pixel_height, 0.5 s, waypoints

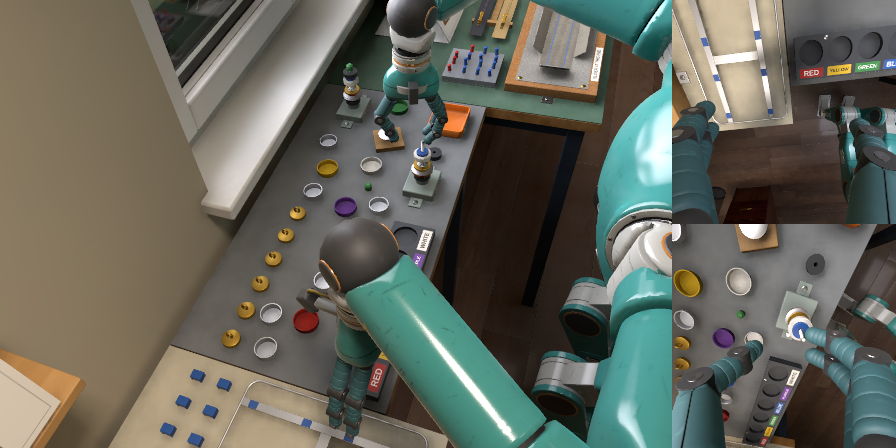R 59 694 771, -1 100 0, 100 1 0, 41, tips 0 -30 146, 12 29 147, -12 29 146. L -24 658 312, 0 100 0, 50 0 86, 126, tips 0 75 145, 12 -74 147, -12 -74 147. Base. Camera 834, -8 77 64, 99 11 0

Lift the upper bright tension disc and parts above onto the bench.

R421149098500500499499t500500500i500500500m500500500 L372369175 B500500500
